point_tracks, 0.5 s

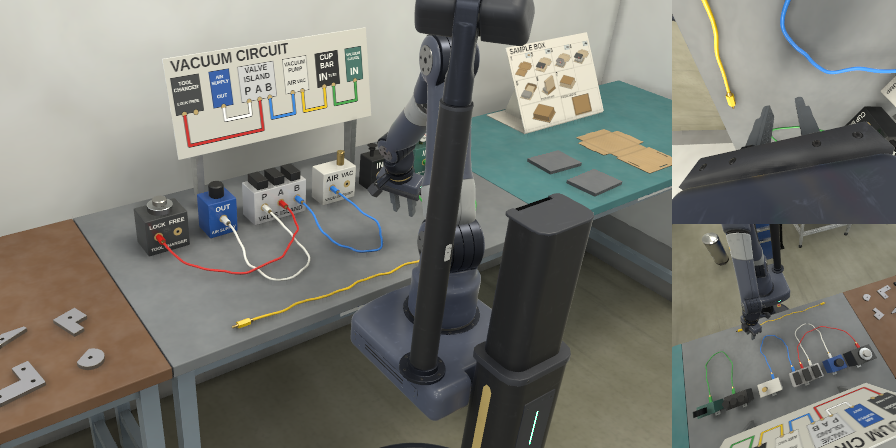R 173 -39 1833, 15 65 75, -85 -31 44, 34. Base. Camera 1867, 4 -86 -52
0: (399.2, 174.5, 1.743)
1: (412.6, 210.7, 1.821)
2: (393.9, 204.4, 1.844)
base: (0.000, 0.000, 0.000)

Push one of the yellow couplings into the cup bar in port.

0: (434.3, 191.9, 1.736)
1: (449.8, 231.3, 1.797)
2: (435.4, 221.9, 1.834)
